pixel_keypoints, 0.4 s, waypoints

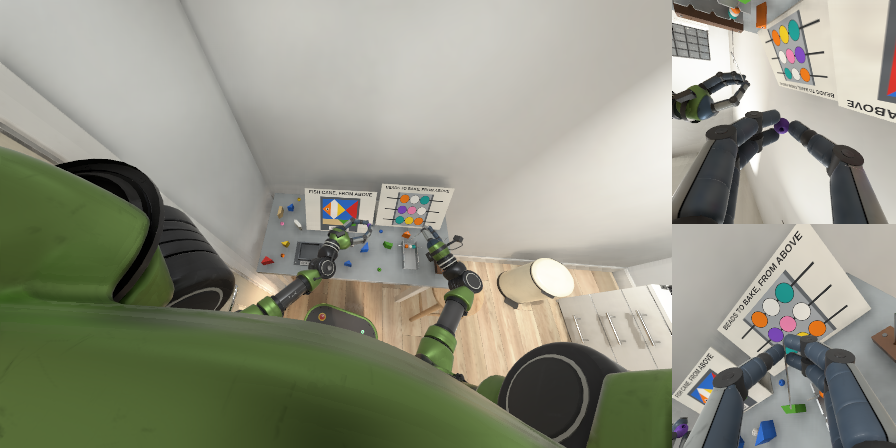R 350 22 866, -5 -61 79, 74 51 43, 0, tips 0 -7 146, 12 8 147, -12 8 147. L 117 8 849, 88 -38 26, -46 -80 39, 8, tips 0 13 145, 12 -13 147, -12 -12 146. Base. Camera 957, 0 -44 -90

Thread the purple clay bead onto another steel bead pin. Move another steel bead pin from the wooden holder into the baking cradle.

R588508497567486509569492509t500505498i500495498m500496499 L502520501529498497531504502t500496499i500503499m500502499 B500500500
